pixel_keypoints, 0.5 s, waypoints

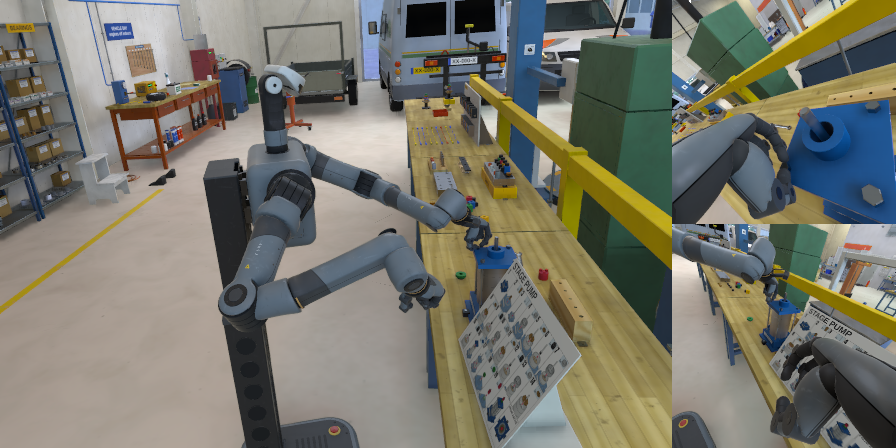R 190 196 1199, -16 72 68, 83 -27 49, 11, tips 17 28 107, 26 65 108, 6 44 75, -13 40 67. L 457 76 1595, 13 90 42, -76 36 -53, 2, tips 18 -32 107, 25 -57 108, 6 -44 72, -13 -41 64. Base. Camera 933, -7 -92 -38

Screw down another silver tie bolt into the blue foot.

R591571500571622499583615502t501500500i500500500m500500500r500500500 L639483504636535506646534494t500501500i500499500r500500500 B500500500
